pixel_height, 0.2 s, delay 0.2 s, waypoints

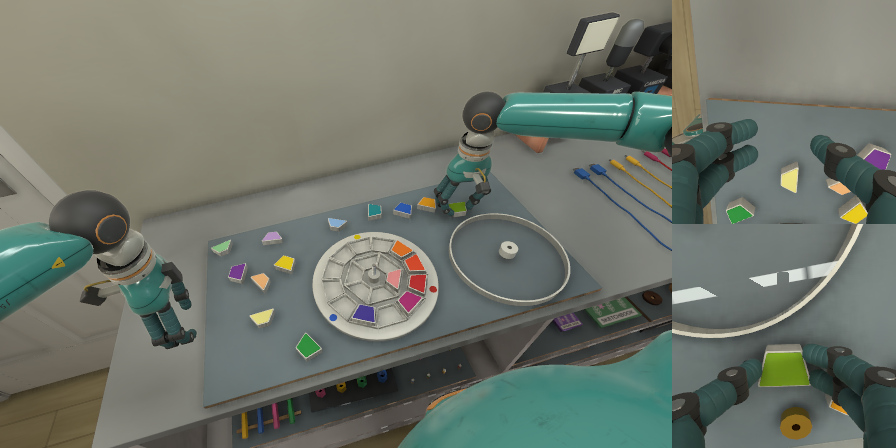R 239 551 541, -1 100 0, -99 -1 -13, 33, tips 0 -26 145, 12 22 146, -12 28 146. L -298 473 245, 0 100 0, -26 0 97, 42, tips 0 30 146, 12 -29 147, -12 -28 146. Base. Camera 591, -7 73 68, 100 9 0

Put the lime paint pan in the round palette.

R436206071500484500485t500506499i500495499m500495499 L183317118500501500499t500500500i500500500m500500500 B499500500
